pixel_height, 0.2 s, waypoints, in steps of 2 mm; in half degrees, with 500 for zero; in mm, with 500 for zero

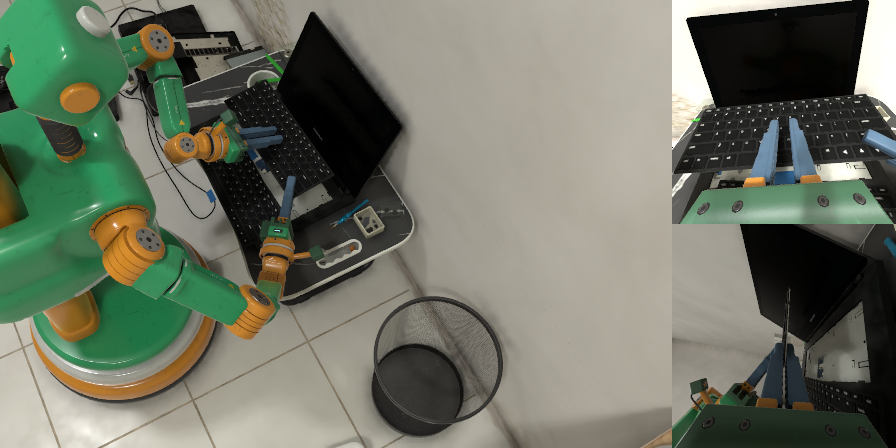R -21 1282 744, 15 -6 99, 9 99 4, 3. L -62 1267 853, 76 46 47, 53 -1 -85, 15. Camera 1649, 5 89 45, 100 -6 0

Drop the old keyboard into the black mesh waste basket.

R290182184502500500497 L272135190500500500515
